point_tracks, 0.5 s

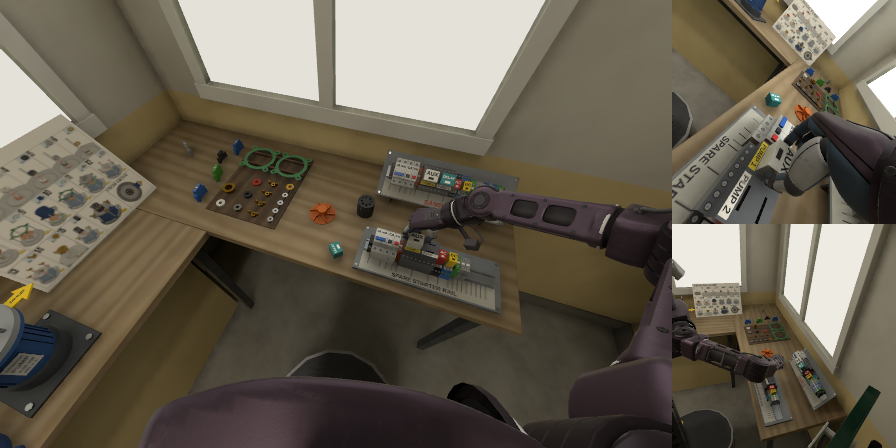R 210 41 642, -1 56 83, -94 -27 18, 21, tips 13 14 104, 14 58 105, 5 38 53, -9 36 47, -18 35 43. Base. Camera 665, 0 -56 -83
0: (428.4, 211.3, 0.543)
1: (421.4, 240.4, 0.638)
2: (406.1, 236.0, 0.646)
3: (0.013, 0.014, 0.104)
4: (0.014, 0.058, 0.105)
5: (0.005, 0.038, 0.053)
6: (-0.009, 0.036, 0.047)
7: (-0.018, 0.035, 0.043)
base: (0.000, 0.000, 0.000)

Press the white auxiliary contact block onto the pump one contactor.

0: (428.4, 212.4, 0.544)
1: (418.7, 240.7, 0.641)
2: (408.9, 238.0, 0.645)
3: (0.016, 0.050, 0.092)
4: (0.019, 0.025, 0.090)
6: (-0.009, 0.037, 0.047)
7: (-0.018, 0.034, 0.043)
